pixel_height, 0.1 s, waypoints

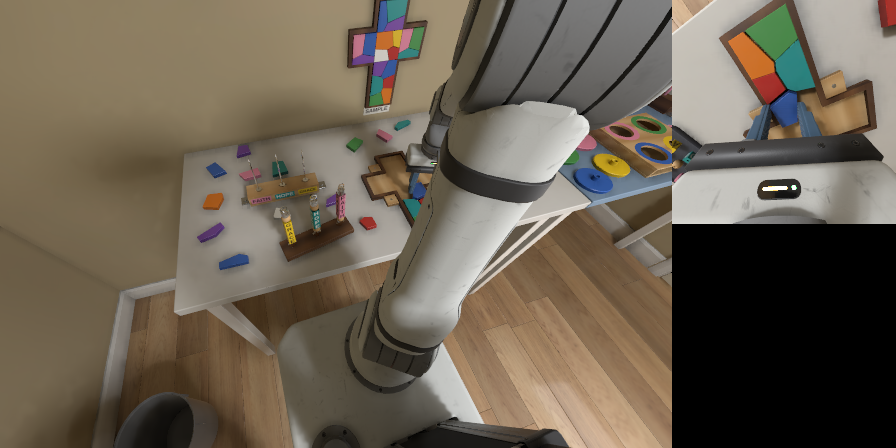R 216 497 457, 0 100 0, -100 0 9, 38. Camera 527, 0 82 57, 100 0 0

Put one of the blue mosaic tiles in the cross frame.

R421188028500500500493
